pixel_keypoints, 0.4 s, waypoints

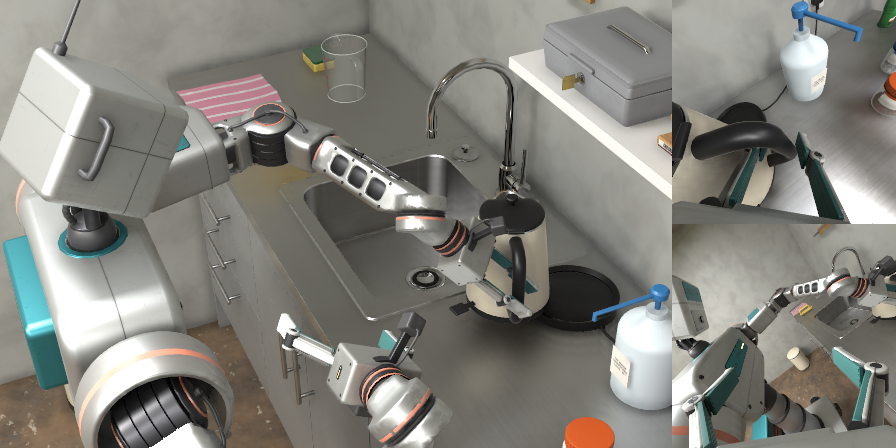R -2 147 1476, -34 -31 89, 89 18 41, 144. L 332 129 1884, 73 55 41, -32 80 -51, 42. Camera 1354, -5 -82 -58

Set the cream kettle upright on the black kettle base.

R528712499443643499548668499 L670521520706603514721569507
